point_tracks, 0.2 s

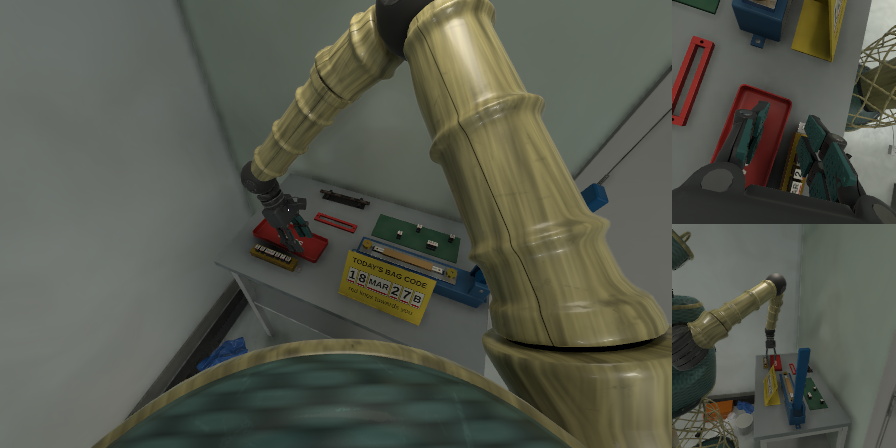R -111 47 803, 36 72 59, -41 70 -59, 48. Base. Head -2 49. Camera 732, 0 -65 -76
0: (279.2, 208.9, 0.731)
1: (303.8, 230.7, 0.823)
2: (292.8, 246.9, 0.783)
base: (0.000, 0.000, 0.000)
head: (-0.040, 0.861)

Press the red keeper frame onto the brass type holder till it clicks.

0: (297.5, 200.0, 0.757)
1: (315.6, 221.7, 0.856)
2: (305.6, 236.9, 0.816)
head: (-0.038, 0.860)
